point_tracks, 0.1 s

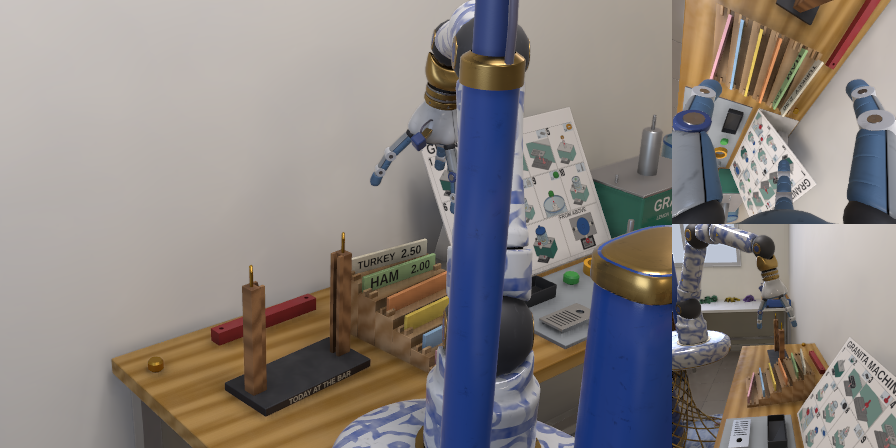R 148 -70 1680, -14 84 53, -57 -51 64, 142, tips 0 -82 147, 71 41 147, -71 41 147. Base. Camera 865, 1 -92 -38
0: (437.3, 117.5, 1.616)
1: (454.5, 205.1, 1.627)
2: (393.6, 158.8, 1.732)
3: (0.000, -0.082, 0.147)
4: (0.071, 0.041, 0.147)
5: (-0.071, 0.041, 0.147)
base: (0.000, 0.000, 0.000)

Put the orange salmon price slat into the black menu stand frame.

0: (433.4, 127.5, 1.633)
1: (456.0, 213.0, 1.643)
2: (388.0, 172.3, 1.742)
